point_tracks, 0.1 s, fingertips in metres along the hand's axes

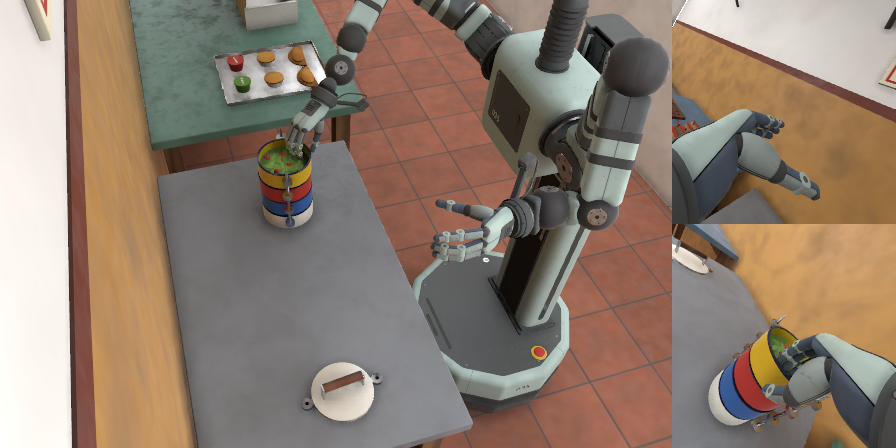R -70 -171 1453, -14 81 57, -67 35 -65, 32, tips 12 17 104, 17 62 105, 3 61 105, -11 61 102. L 161 -3 956, -99 -13 10, 16 -59 79, 81, tips 13 10 103, 18 -89 104, 3 -89 105, -11 -90 102. Base. Camera 1158, 0 -66 -75
0: (310.8, 102.7, 1.385)
1: (312.7, 146.9, 1.470)
2: (297.0, 152.9, 1.436)
3 thumb: (0.012, 0.017, 0.104)
4 index: (0.017, 0.062, 0.105)
5 middle: (0.003, 0.061, 0.105)
6 ring: (-0.011, 0.061, 0.102)
10: (518.8, 231.4, 0.943)
11: (440.6, 202.4, 0.996)
12: (438.6, 240.8, 0.916)
13 thumb: (0.013, 0.010, 0.103)
14 index: (0.018, -0.089, 0.104)
15 middle: (0.003, -0.089, 0.105)
16 ring: (-0.011, -0.090, 0.102)
base: (0.000, 0.000, 0.000)

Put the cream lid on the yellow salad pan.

0: (311.4, 94.8, 1.371)
1: (313.3, 140.0, 1.456)
2: (297.5, 145.9, 1.422)
3 thumb: (0.012, 0.017, 0.105)
5 middle: (0.003, 0.062, 0.105)
6 ring: (-0.011, 0.062, 0.103)
10: (518.9, 231.2, 0.944)
11: (440.7, 202.2, 0.996)
12: (438.7, 240.5, 0.916)
